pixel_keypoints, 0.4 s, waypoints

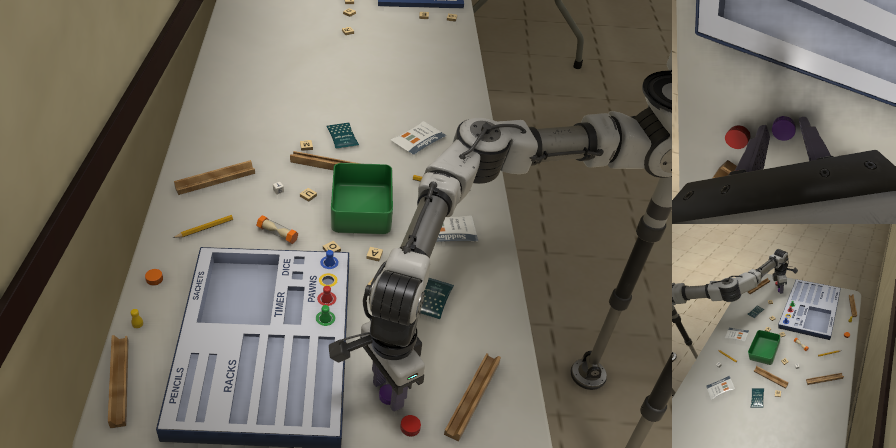R 84 267 1231, 0 73 68, -49 -60 64, 43. Base. Camera 1056, 1 -73 -69

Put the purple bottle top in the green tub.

R555678500561766502542727499 B500500500
